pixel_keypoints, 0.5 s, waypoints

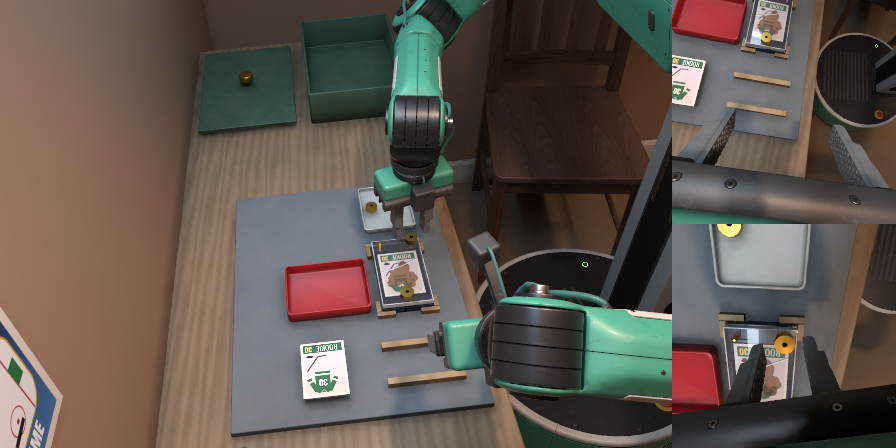R 121 5 1026, 5 71 71, 95 -25 19, 36. L 163 129 734, -2 14 99, 99 -10 3, 90. Camera 1603, -6 -71 -70

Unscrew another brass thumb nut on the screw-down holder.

R576433514558521514589510512 L668672500
